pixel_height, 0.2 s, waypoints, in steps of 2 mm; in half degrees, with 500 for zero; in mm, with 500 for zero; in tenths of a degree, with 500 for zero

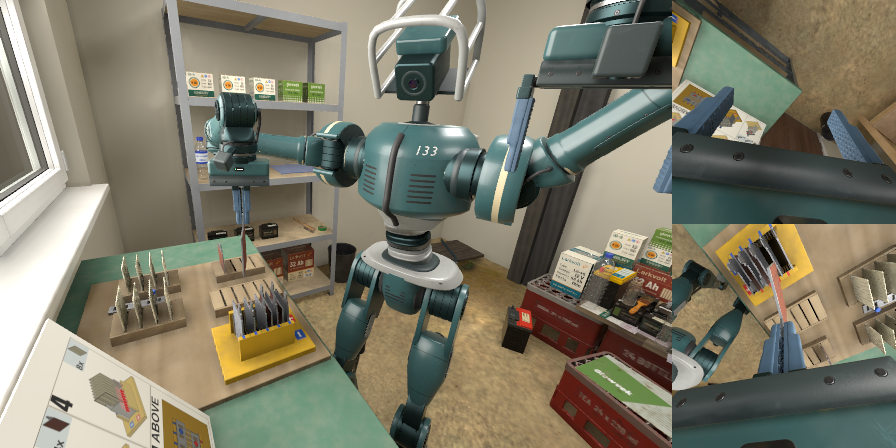R -184 222 588, -1 100 1, -98 -1 -21, 2. L 245 44 295, 0 100 0, 80 0 -59, 110. Base. Camera 1350, 2 36 93, 100 -5 0

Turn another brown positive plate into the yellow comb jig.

R247247539499469499498 L581167653500500500500 B500500500
